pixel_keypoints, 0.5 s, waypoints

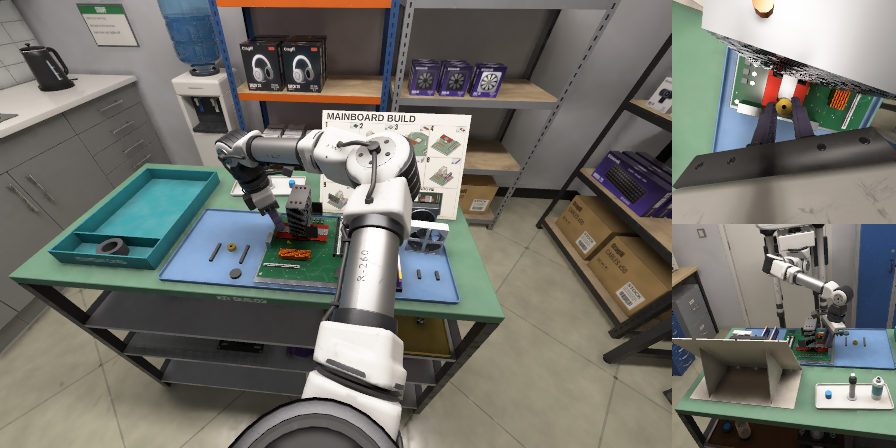R -155 -3 710, 28 72 63, 40 51 -76, 22. Base. Head -11 43. Camera 541, 0 -73 -68

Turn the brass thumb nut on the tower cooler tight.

R423443502445487509441508494 B500500500
